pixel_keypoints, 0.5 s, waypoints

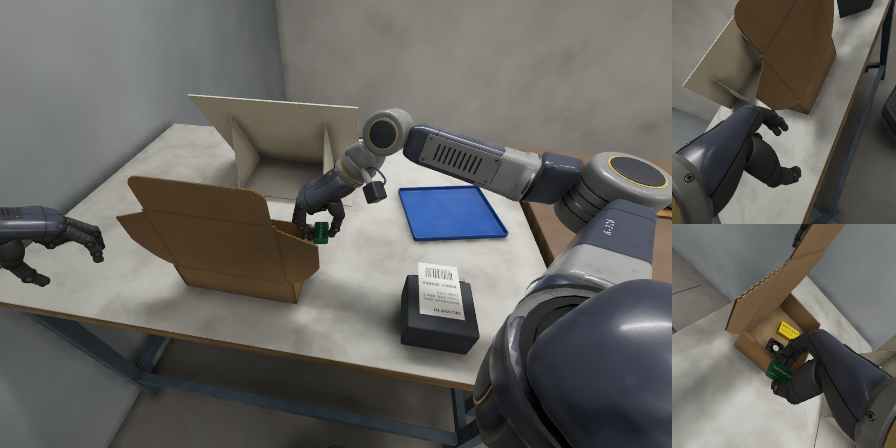R -32 16 585, 0 71 71, -100 0 0, 25, tips 15 25 124, 24 65 126, 6 65 125, -10 42 56, -22 42 51. L -445 70 489, 0 71 71, -73 49 -48, 61, tips 15 -9 124, 24 -84 125, 6 -84 125, -10 -40 66, -21 -39 59. Base. Head -26 45. Camera 1329, 0 -71 -71

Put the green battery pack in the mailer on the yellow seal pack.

R377433554402502548387503545t501514497i499492498m500494498r500500500l501500500 L178482499t500500500i500500499m500500500r500500500l500500499 B500500500
